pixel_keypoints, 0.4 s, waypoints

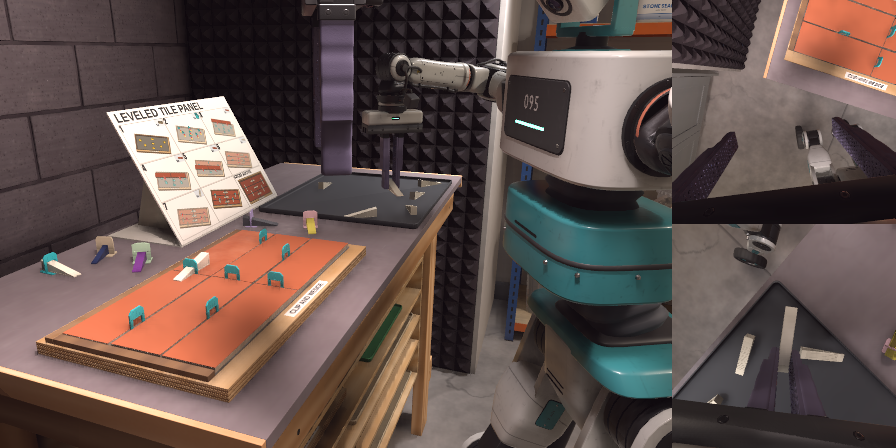R 127 -96 1247, 1 95 31, -97 8 -22, 14. L -5 -73 503, 0 95 31, -8 -31 95, 128. Base. Camera 1277, -1 -95 -31

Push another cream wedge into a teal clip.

R523373405527457405518457410 B500500500
